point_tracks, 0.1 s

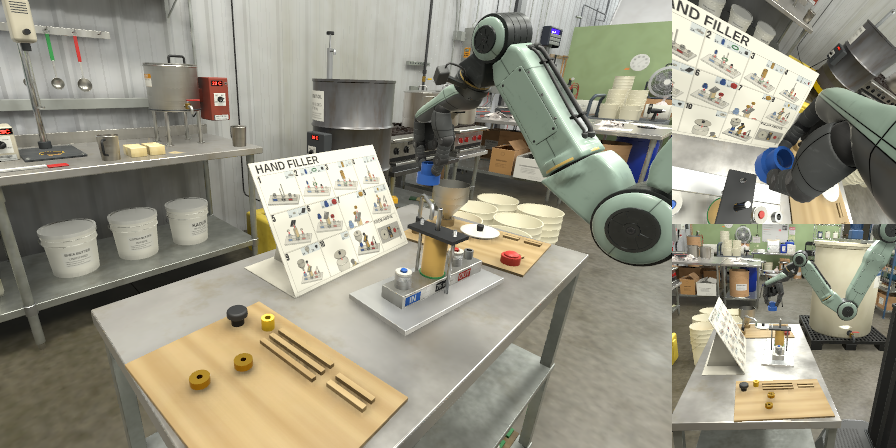R 194 -123 786, -2 93 37, -36 -35 86, 15, tips 20 32 148, 21 79 150, 8 53 77, -14 51 68. Base. Camera 437, 3 -93 -36
0: (435.8, 103.0, 0.741)
1: (433.6, 165.4, 0.771)
2: (424.0, 161.7, 0.801)
3: (0.020, 0.032, 0.148)
4: (0.021, 0.079, 0.150)
5: (0.008, 0.053, 0.077)
6: (-0.014, 0.051, 0.068)
base: (0.000, 0.000, 0.000)

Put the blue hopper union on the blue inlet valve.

0: (427.5, 108.5, 0.709)
1: (423.4, 172.6, 0.744)
2: (417.3, 170.3, 0.761)
3: (0.021, 0.044, 0.145)
4: (0.022, 0.067, 0.147)
